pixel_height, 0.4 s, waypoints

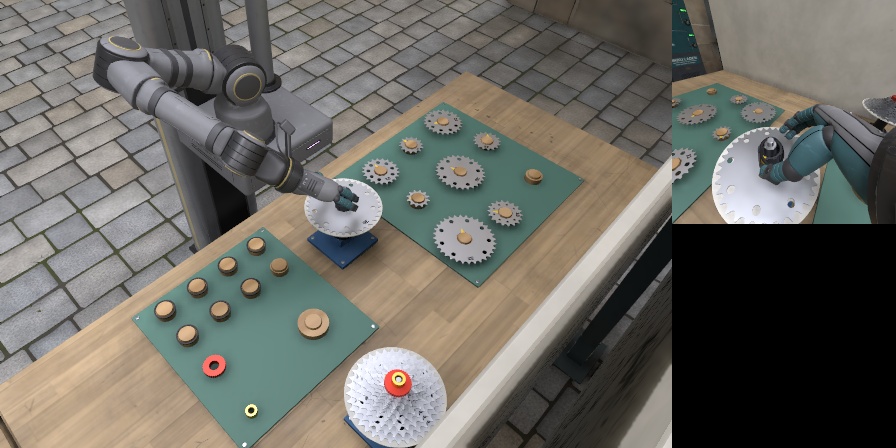R 13 737 696, 38 78 50, 80 -1 -60, 53, tips 13 7 104, 18 72 105, 3 72 105. Base. Camera 892, 1 77 64, 100 -1 0

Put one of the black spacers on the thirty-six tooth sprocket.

R341194146501500501501t500499500i500500500m500500500 B500500500
